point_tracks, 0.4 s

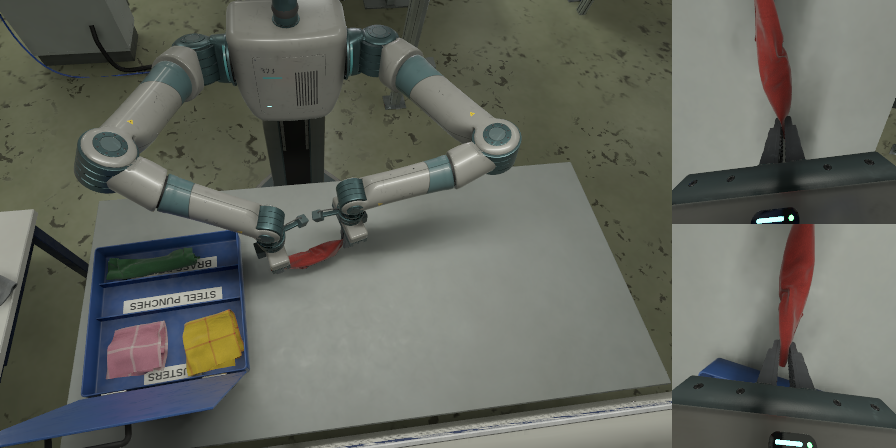R -161 117 1152, -3 45 89, 37 83 -41, 15. L 29 51 1192, -4 45 89, -37 -84 40, 5. Base. Camera 2045, 4 -45 -89
0: (272.9, 247.7, 1.044)
1: (275.3, 259.3, 1.159)
2: (279.3, 270.3, 1.144)
10: (347.8, 222.1, 1.085)
11: (343.5, 237.1, 1.197)
12: (346.8, 244.5, 1.187)
base: (0.000, 0.000, 0.000)

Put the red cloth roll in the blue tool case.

0: (271.5, 243.7, 1.027)
1: (274.5, 257.0, 1.139)
2: (277.5, 265.8, 1.128)
10: (348.5, 218.9, 1.065)
11: (343.9, 234.1, 1.178)
12: (347.4, 242.2, 1.167)
